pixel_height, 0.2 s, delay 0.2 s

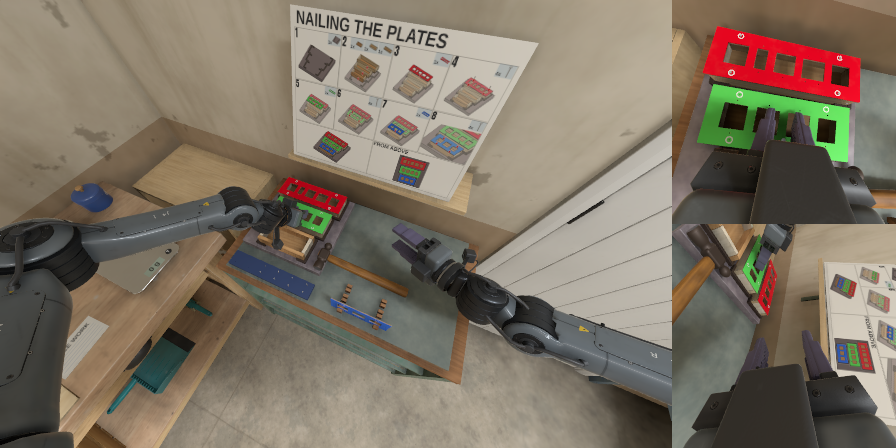R 157 500 273, -56 26 78, -15 -96 22, 50. L -120 635 444, 27 76 59, 91 0 -41, 26. Base. Head 8 58. Camera 731, 0 85 53, 100 0 0

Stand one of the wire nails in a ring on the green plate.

R398237231 L287217132502511499488 B500500500
